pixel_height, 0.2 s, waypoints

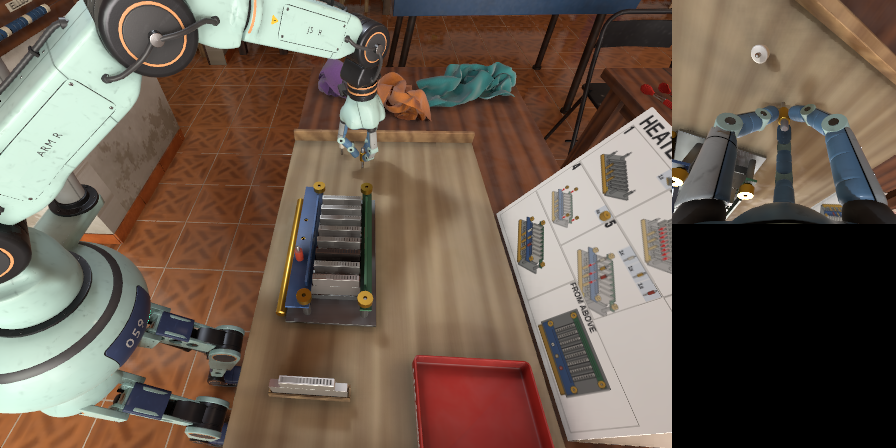R 46 501 632, 3 100 3, 100 -3 -6, 15, tips 0 -16 147, 13 7 147, -13 8 146. Base. Camera 566, -3 77 64, 100 3 0

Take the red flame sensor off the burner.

R362151065500500500501t500500500i501501500m500500500 B500500500
